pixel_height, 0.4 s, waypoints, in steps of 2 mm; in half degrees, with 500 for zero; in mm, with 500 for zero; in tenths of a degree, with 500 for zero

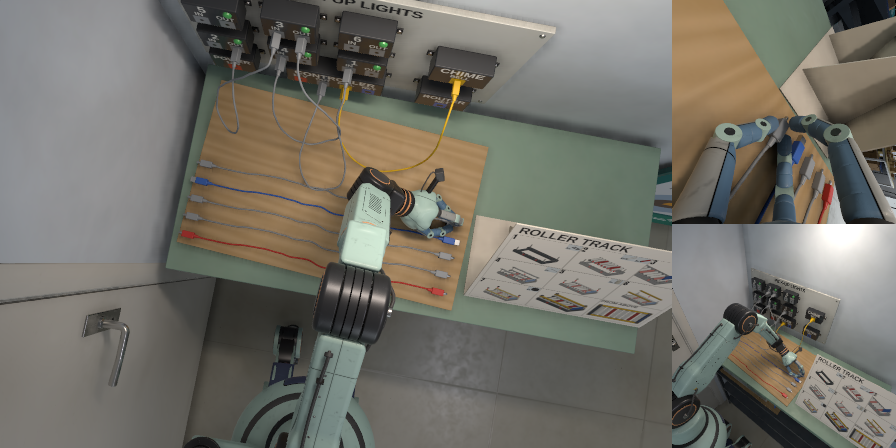R 294 1127 95, 81 55 -20, 5 -41 -91, 16, tips 0 -16 147, 13 8 147, -14 9 147. Base. Camera 2015, 2 100 8, 100 -2 0

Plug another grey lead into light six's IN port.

R451221449500500500484t500508496i490494495m510492494 B500500500
